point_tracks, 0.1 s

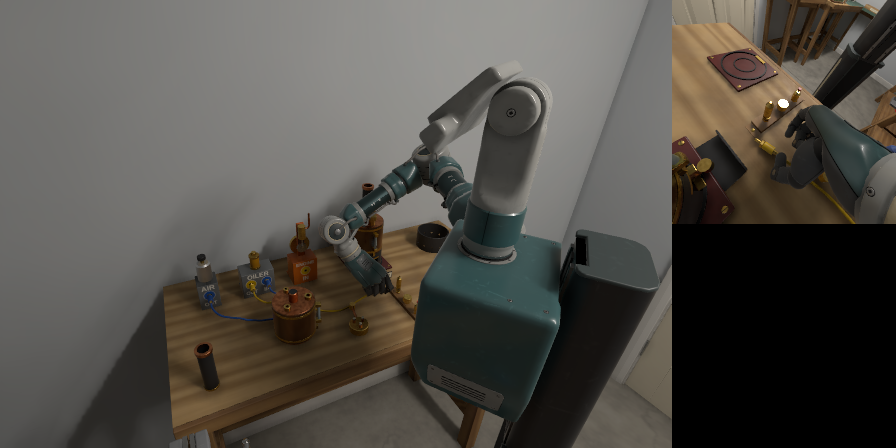R 112 180 1043, 15 70 70, 76 38 -54, 15, tips 17 26 106, 17 68 108, 6 43 74, -10 40 66, -21 39 59. Base. Camera 701, 0 -87 -49
0: (371.0, 260.3, 0.959)
1: (369.5, 283.9, 1.052)
2: (379.6, 289.7, 1.033)
3: (0.017, 0.026, 0.106)
4: (0.017, 0.068, 0.108)
5: (0.006, 0.043, 0.074)
6: (-0.010, 0.040, 0.066)
7: (-0.021, 0.039, 0.059)
base: (0.000, 0.000, 0.000)

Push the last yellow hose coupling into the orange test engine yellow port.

0: (372.9, 264.9, 0.978)
1: (371.2, 287.7, 1.072)
2: (381.1, 293.5, 1.053)
4: (0.017, 0.069, 0.108)
5: (0.006, 0.043, 0.075)
7: (-0.022, 0.039, 0.059)
